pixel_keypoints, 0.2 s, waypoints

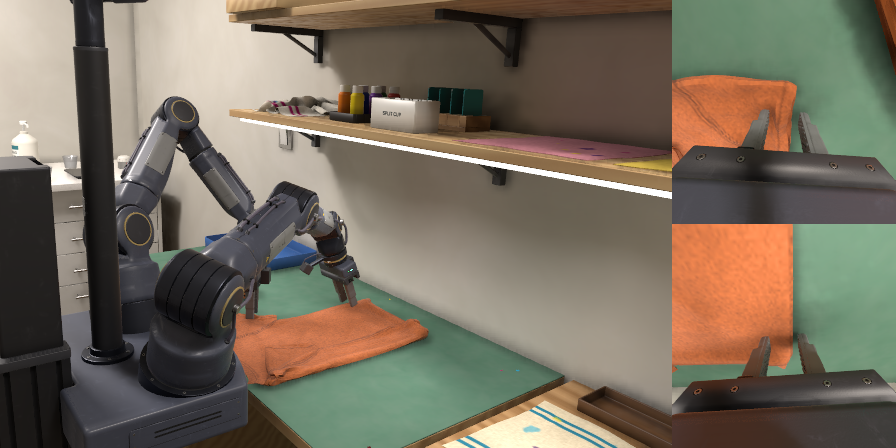R 32 202 1624, 26 88 40, -59 -18 78, 35. L -213 221 1533, -4 98 20, 7 -19 98, 37. Base. Camera 615, 4 -97 -24

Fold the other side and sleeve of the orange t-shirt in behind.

R499556501 L416561500 B500500500
